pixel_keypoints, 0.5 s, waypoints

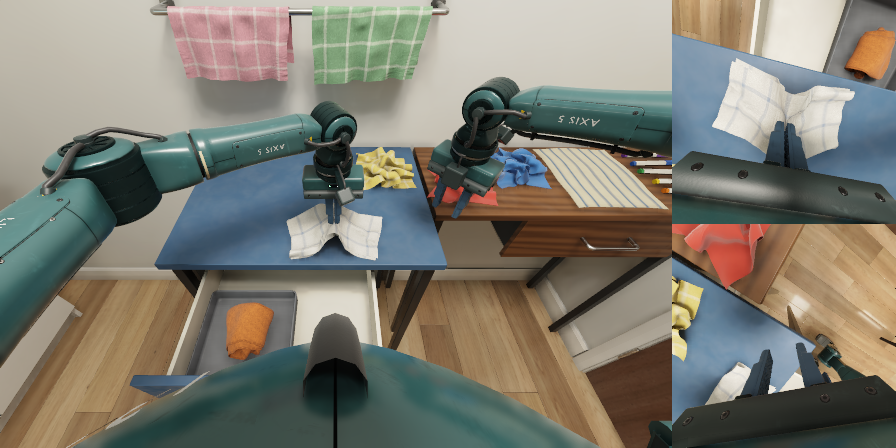R 226 -37 563, 0 66 75, 71 53 -46, 34. L -5 -15 595, 0 67 74, -100 0 0, 3. Base. Head 0 48. Camera 667, 0 -67 -74

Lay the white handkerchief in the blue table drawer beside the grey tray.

R631396500 L495356360489443382504443382 E500500
